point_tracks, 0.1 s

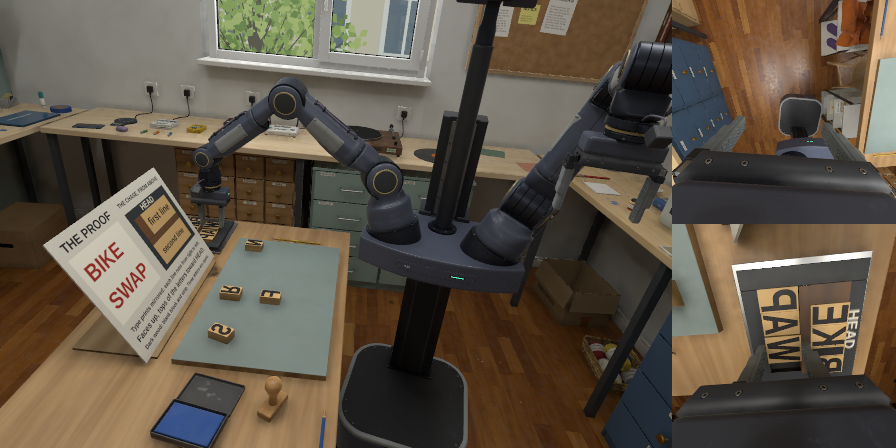R -398 -4 1311, -9 89 46, -99 -10 1, 49. L 441 -27 691, -8 89 45, -96 -20 21, 110. Base. Camera 667, 8 -89 -45
0: (209.2, 187.1, 1.257)
1: (221.9, 222.8, 1.311)
2: (200.5, 220.6, 1.312)
10: (623.9, 137.5, 0.637)
11: (554.2, 200.0, 0.705)
12: (638.1, 214.5, 0.678)
base: (0.000, 0.000, 0.000)

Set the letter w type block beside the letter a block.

0: (209.0, 188.1, 1.258)
1: (221.4, 223.6, 1.312)
2: (200.9, 221.6, 1.313)
10: (623.9, 137.4, 0.637)
11: (554.1, 199.9, 0.705)
12: (638.0, 214.5, 0.678)
